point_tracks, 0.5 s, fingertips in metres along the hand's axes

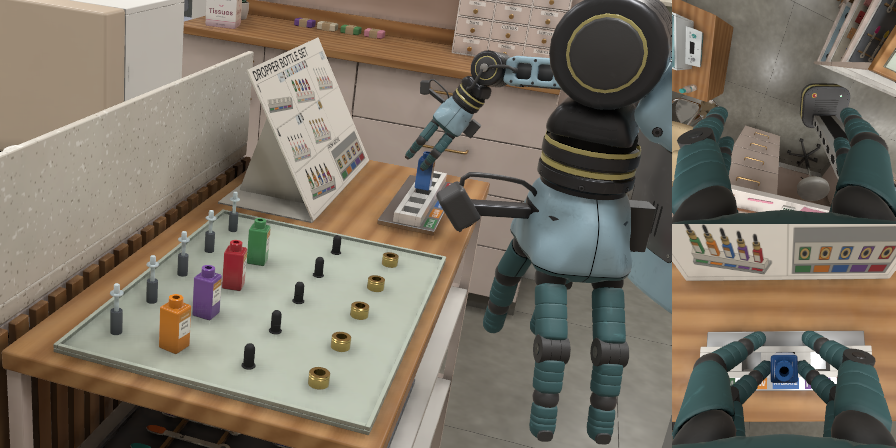R 169 -137 1696, -57 70 43, 28 -33 90, 36, tips 19 -26 131, 19 26 131, -19 21 131, -19 -21 131. L 144 97 592, -10 92 37, -6 -38 92, 112, tips 19 66 131, 19 -66 131, -19 -66 131, -19 66 131. Base. Camera 1459, 10 -92 -38
0: (458.1, 108.7, 1.644)
1: (417.2, 158.0, 1.671)
2: (422.6, 150.7, 1.721)
3 thumb: (0.019, -0.026, 0.131)
4 index: (0.019, 0.026, 0.131)
5 middle: (-0.019, 0.021, 0.131)
6 ring: (-0.019, -0.021, 0.131)
10: (577.8, 202.0, 0.547)
11: (517.1, 317.1, 0.653)
12: (571.8, 419.2, 0.532)
13 thumb: (0.019, 0.066, 0.131)
14 index: (0.019, -0.066, 0.131)
15 middle: (-0.019, -0.066, 0.131)
16 ring: (-0.019, 0.066, 0.131)
base: (0.000, 0.000, 0.000)

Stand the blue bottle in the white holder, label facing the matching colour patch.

0: (456.4, 122.4, 1.656)
1: (415.8, 171.2, 1.683)
2: (421.2, 163.6, 1.733)
3 thumb: (0.019, -0.027, 0.131)
5 middle: (-0.019, 0.009, 0.128)
6 ring: (-0.019, -0.009, 0.128)
10: (577.9, 202.2, 0.547)
11: (517.3, 317.2, 0.653)
12: (572.0, 419.5, 0.531)
